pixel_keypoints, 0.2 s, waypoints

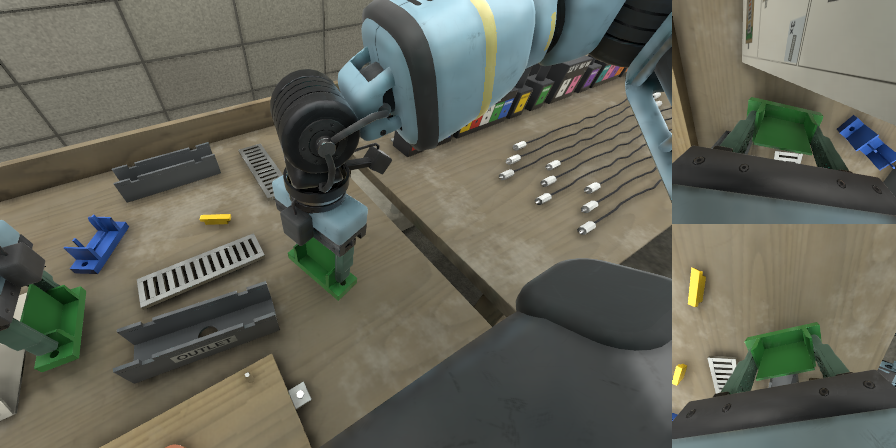R -20 46 427, 0 66 75, 73 51 -46, 69. L -367 118 382, 1 67 74, -42 -67 61, 69. Base. Head -30 48. Camera 428, 0 -67 -74

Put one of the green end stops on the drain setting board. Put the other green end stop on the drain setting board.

R468467355457539391497600380 L127547473212593475200676485
